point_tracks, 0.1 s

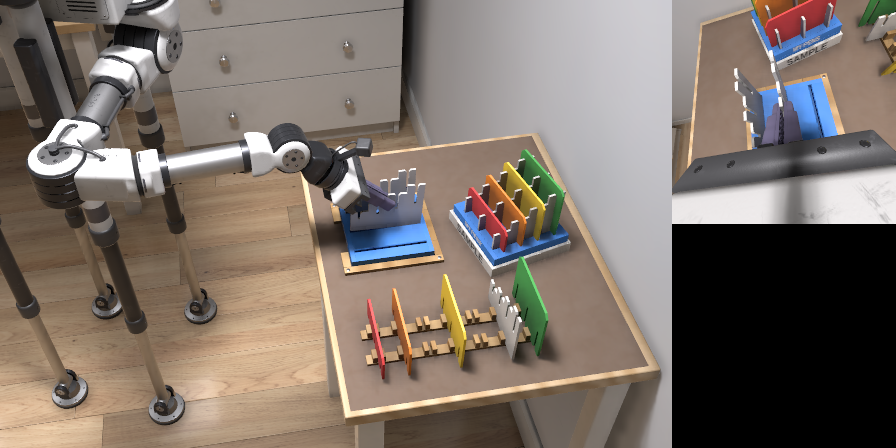R 90 -40 1426, 75 37 55, 15 70 -69, 3. Base. Camera 1881, -3 -70 -72
0: (335.1, 173.0, 1.360)
1: (384.0, 196.1, 1.434)
2: (386.6, 204.9, 1.418)
base: (0.000, 0.000, 0.000)

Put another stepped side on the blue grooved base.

0: (334.3, 175.3, 1.363)
1: (384.0, 198.0, 1.435)
2: (386.2, 205.6, 1.421)
